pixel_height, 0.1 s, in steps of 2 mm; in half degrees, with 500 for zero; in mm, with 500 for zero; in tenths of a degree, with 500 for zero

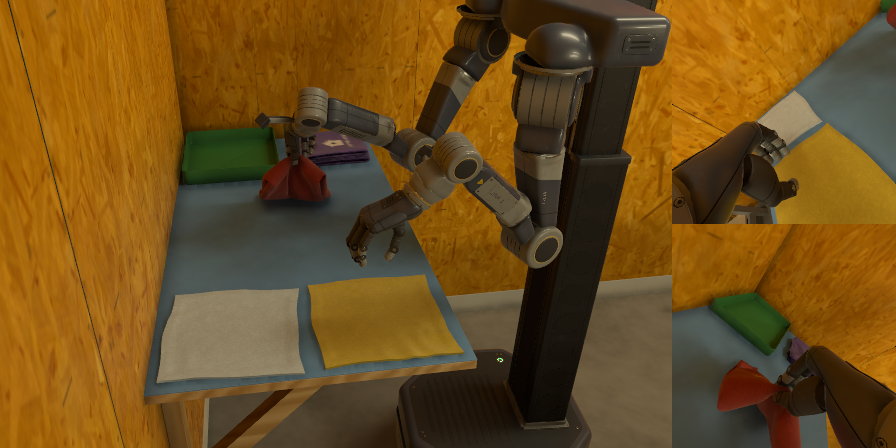R -107 616 1385, -5 98 20, -25 -20 95, 0, tips 15 38 125, 22 51 126, 5 51 126, -13 47 122, -28 49 109. L 68 620 961, -9 100 0, 99 9 6, 35, tips 15 -22 124, 21 -72 126, 4 -72 126, -13 -72 121, -28 -74 109. Base. Camera 1564, 0 50 87, 100 1 0

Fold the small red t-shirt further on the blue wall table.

R292146487503497501500t504535483i497479490m500489494r500501500l500501500 L374253472500500500501t500500500m500501500r500500500l500500500 B500500500
